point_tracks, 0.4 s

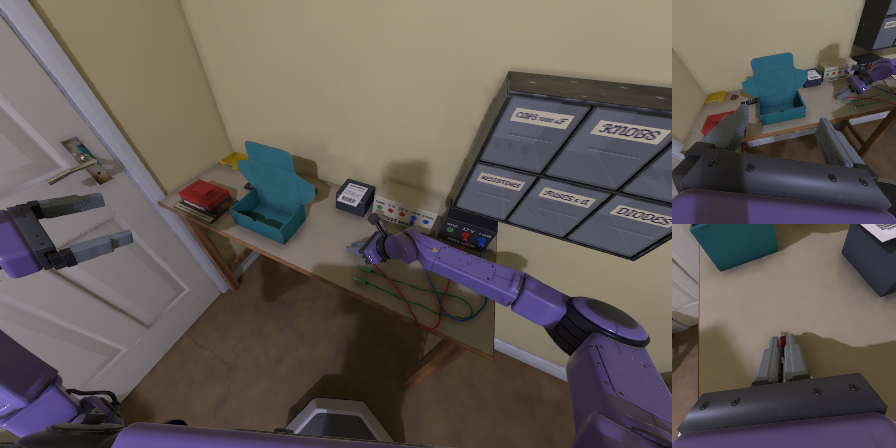R 60 79 734, -60 12 79, 61 -58 55, 10. L -409 -9 407, 54 -34 77, 73 65 -23, 94. Base. Camera 1386, 0 -69 -73
0: (381.6, 245.9, 0.639)
1: (350.8, 250.4, 0.726)
2: (356.0, 244.5, 0.742)
10: (-6.2, 246.1, 0.315)
11: (123.6, 239.3, 0.394)
12: (92.2, 198.5, 0.420)
base: (0.000, 0.000, 0.000)

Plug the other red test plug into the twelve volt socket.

0: (382.4, 244.0, 0.631)
1: (352.1, 247.7, 0.721)
2: (355.6, 243.8, 0.732)
10: (-6.1, 246.1, 0.315)
11: (123.7, 239.3, 0.394)
12: (92.2, 198.5, 0.420)
